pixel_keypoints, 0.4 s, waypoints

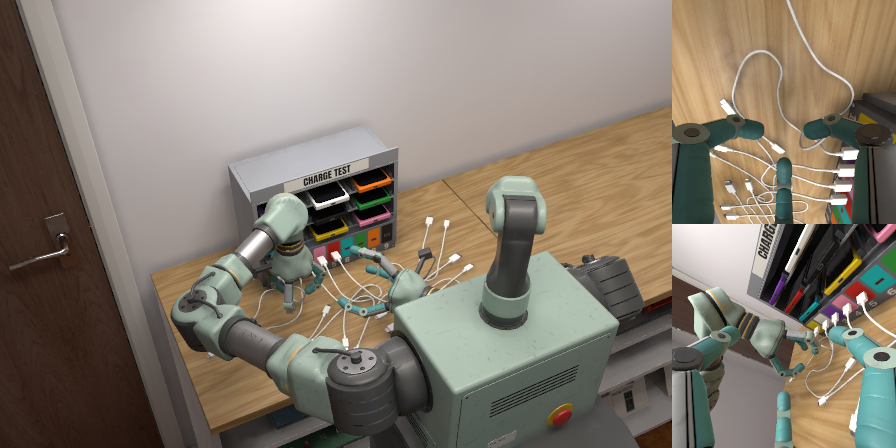R 44 103 1532, -85 -30 43, 5 77 63, 110, tips 0 -63 147, 55 32 146, -54 31 146. L -89 160 1628, 4 76 65, -81 -36 47, 47, tips 0 32 132, 28 -16 132, -27 -16 133. Base. Camera 1253, -3 -75 -66

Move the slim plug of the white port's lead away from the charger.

R576602501522537497524605499t500499499i500500500m499500500 L478543514464604503497601523t500500500i500500500m500500500 B500500500
